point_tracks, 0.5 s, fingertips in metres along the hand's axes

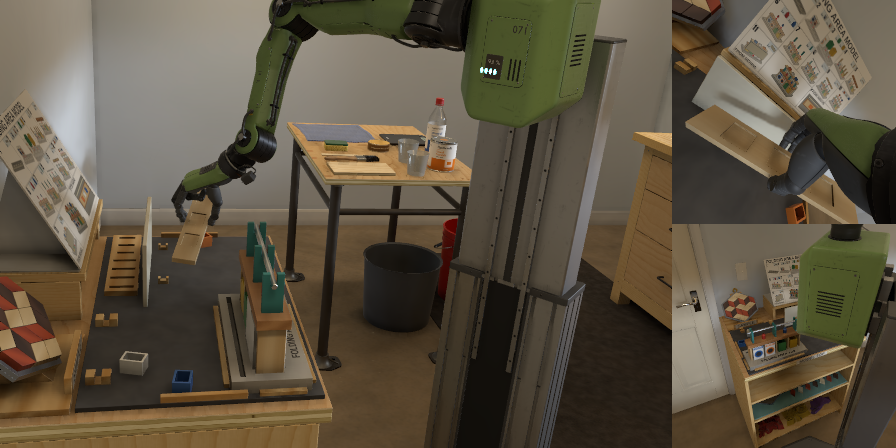R -305 -15 1607, -18 82 54, -98 -16 -9, 44, tips 16 16 125, 21 75 125, 3 75 126, -10 40 66. Base. Camera 701, 8 -94 -34
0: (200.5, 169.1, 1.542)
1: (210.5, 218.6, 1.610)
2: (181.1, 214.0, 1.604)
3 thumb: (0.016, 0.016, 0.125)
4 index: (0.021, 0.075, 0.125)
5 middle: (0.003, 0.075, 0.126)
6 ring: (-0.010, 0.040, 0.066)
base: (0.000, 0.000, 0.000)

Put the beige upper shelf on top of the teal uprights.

0: (213.6, 149.3, 1.489)
1: (210.4, 192.7, 1.575)
2: (188.6, 183.5, 1.569)
3 thumb: (0.017, 0.022, 0.124)
4 index: (0.020, 0.073, 0.125)
5 middle: (0.003, 0.071, 0.125)
6 ring: (-0.010, 0.040, 0.065)
